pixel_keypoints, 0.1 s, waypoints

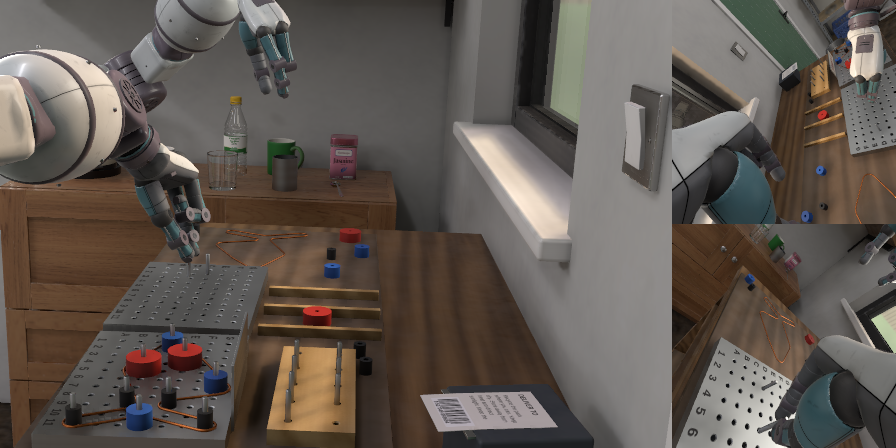R -213 32 1302, 28 93 22, 33 -31 89, 0, tips 21 47 153, 24 68 156, 9 56 79. L -107 -238 1541, 16 94 31, -45 -21 87, 33, tips 21 -21 153, 22 -95 155, 8 -54 93. Camera 463, 4 -97 -25

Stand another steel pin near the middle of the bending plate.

R322426507345547506352538509t501508498i501492498m500499500 L423186499431290498442293501t500500500i500500500m500501500
